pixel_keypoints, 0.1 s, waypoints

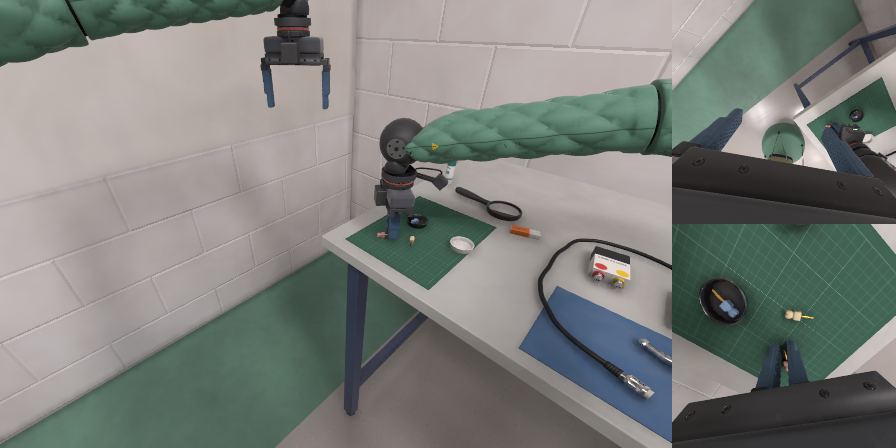R 128 17 691, 0 83 56, 5 56 -83, 10. L -83 -266 656, 0 83 55, 99 7 -11, 110. Camera 412, 0 -83 -55

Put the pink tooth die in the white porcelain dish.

R560439501553506494555513506 L457220500491318500433316500
